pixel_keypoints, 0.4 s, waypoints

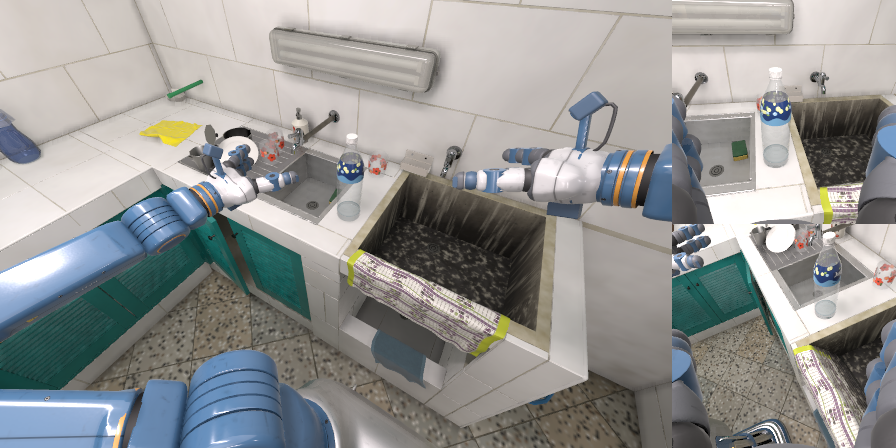R 228 -74 384, -60 -21 77, 80 -27 54, 115, tips 0 -72 116, 15 70 117, -15 70 117. L -145 -115 544, 64 -54 54, 77 41 -49, 115, tips 0 72 116, 15 -71 117, -15 -71 117. Camera 1580, 0 -68 -73

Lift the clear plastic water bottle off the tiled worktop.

R709383572590391608646418568 L422451770479438739447406721
